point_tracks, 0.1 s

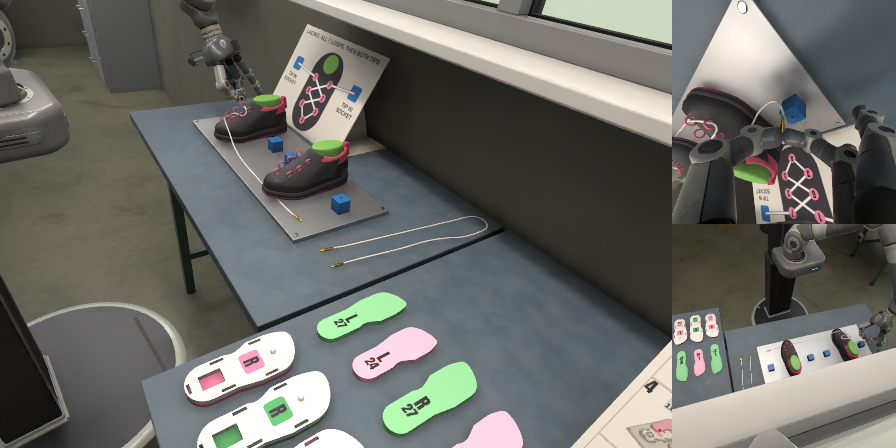R -297 -383 1258, 31 87 39, 19 -46 87, 0, tips 0 -13 158, 30 97 176, 0 8 160, -30 97 176. Base. Camera 532, 9 -81 -58
0: (220.5, 56.6, 1.211)
1: (235.8, 97.6, 1.249)
2: (238.4, 96.3, 1.267)
3: (0.000, -0.013, 0.158)
4: (0.030, 0.097, 0.176)
5: (0.000, 0.008, 0.160)
6: (-0.030, 0.097, 0.176)
base: (0.000, 0.000, 0.000)

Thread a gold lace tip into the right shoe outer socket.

0: (221.2, 59.2, 1.220)
1: (239.9, 98.6, 1.259)
2: (242.9, 96.8, 1.275)
3: (0.000, -0.004, 0.153)
5: (0.000, -0.006, 0.152)
6: (-0.030, 0.094, 0.177)
